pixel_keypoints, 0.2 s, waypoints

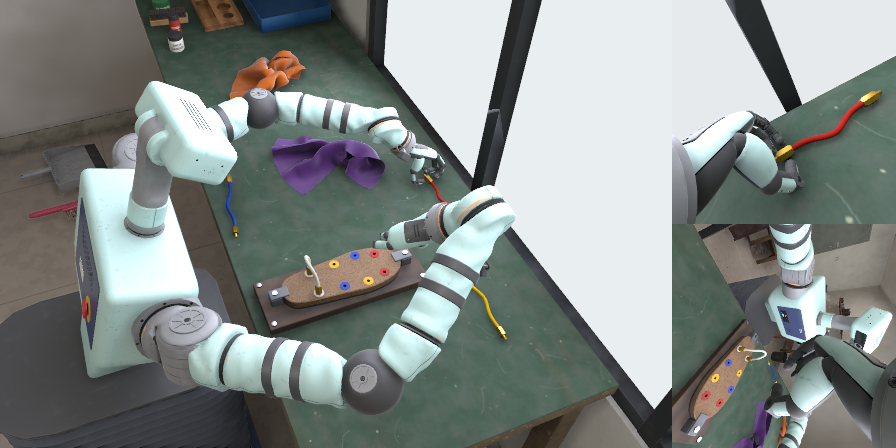R 107 33 1092, -7 13 99, -99 9 -8, 14, tips 14 21 91, 14 58 91, 5 36 62. L 228 -103 1558, 16 86 49, -88 34 -32, 15, tips 14 -20 91, 14 -58 91, 6 -37 63. Base. Camera 1084, 0 -67 -74

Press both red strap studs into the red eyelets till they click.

R574515500571526500549528500t500500500i500500500m500500500 L587371502584443501598434502t500500500m500500500 B500500500
